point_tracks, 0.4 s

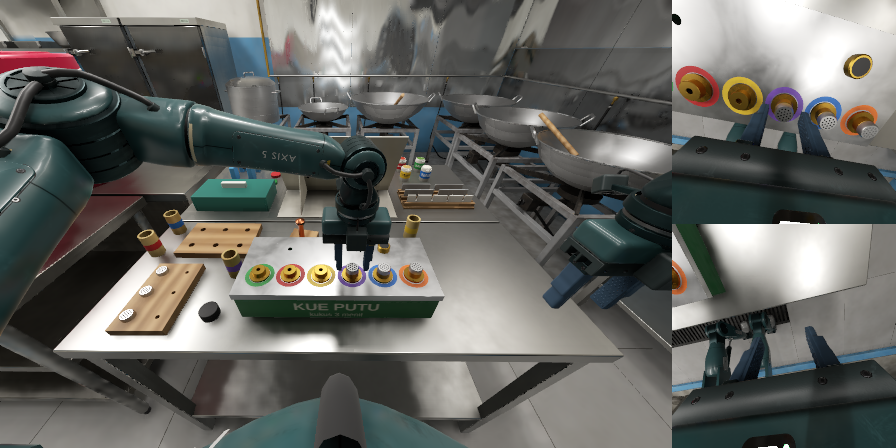R 339 103 311, 0 79 61, 100 1 -1, 58. L 33 78 443, 0 78 62, 100 1 -1, 42. Base. Head 1 38. Camera 467, 0 -79 -62
0: (654.2, 230.2, 0.238)
1: (550.5, 296.5, 0.311)
2: (607.1, 297.0, 0.311)
10: (355.1, 213.0, 0.369)
11: (367.3, 262.4, 0.443)
12: (336.0, 262.0, 0.444)
base: (0.000, 0.000, 0.000)
head: (0.013, 0.664)

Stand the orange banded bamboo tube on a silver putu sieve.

0: (560.4, 209.4, 0.284)
1: (489.3, 271.2, 0.358)
2: (537.5, 270.3, 0.359)
10: (319.4, 198.5, 0.345)
11: (339.4, 253.3, 0.419)
12: (304.8, 252.9, 0.420)
